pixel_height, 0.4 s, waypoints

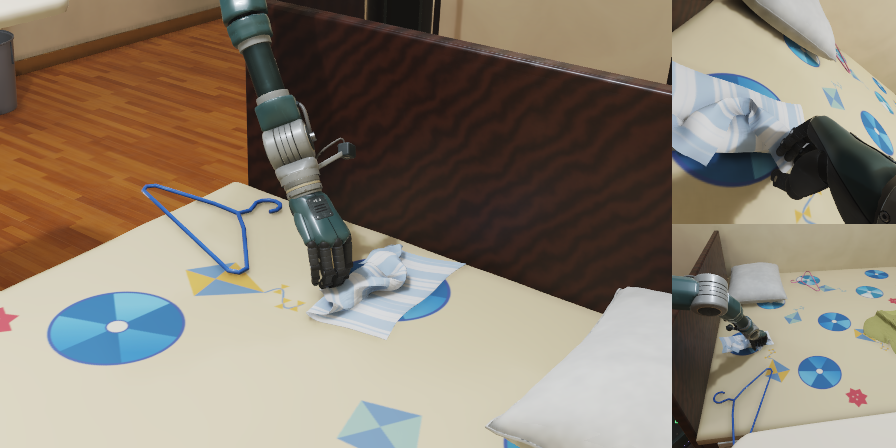R 9 778 1342, 2 100 2, 54 1 -84, 19, tips 15 30 124, 21 64 125, 4 64 125, -12 64 122, -28 67 110. Camera 805, 1 46 89, 100 -2 0

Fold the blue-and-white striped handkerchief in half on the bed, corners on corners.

R329278017500500500499t500500500i500500500m500501500r500500500l500500500
